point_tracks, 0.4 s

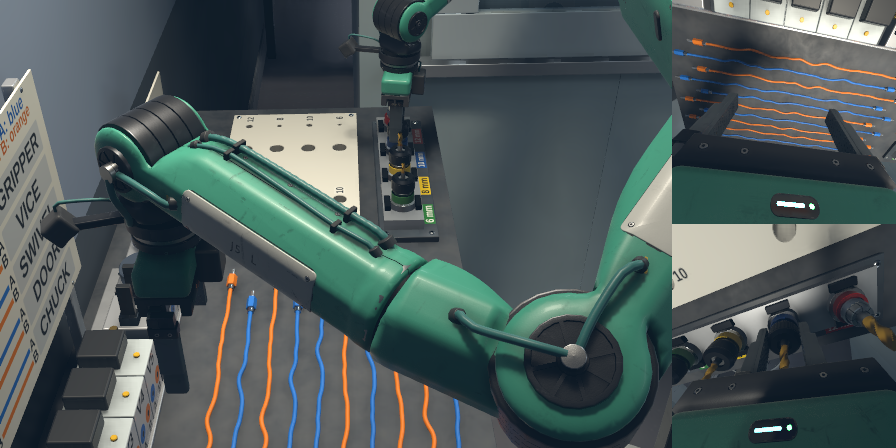R 108 -168 1491, 1 81 58, 16 -58 80, 37. L -144 107 812, 3 81 59, 1 -59 81, 110. Base. Camera 1676, -2 -81 -59
0: (398.1, 65.6, 1.421)
1: (394.1, 136.0, 1.468)
2: (397.5, 120.5, 1.513)
10: (167.9, 233.8, 0.742)
11: (195.4, 289.9, 0.865)
12: (174.5, 383.8, 0.760)
base: (0.000, 0.000, 0.000)

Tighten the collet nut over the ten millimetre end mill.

0: (398.7, 66.1, 1.422)
1: (386.0, 131.9, 1.483)
2: (407.8, 125.6, 1.500)
10: (168.3, 233.6, 0.742)
11: (195.7, 289.7, 0.865)
12: (174.9, 383.5, 0.760)
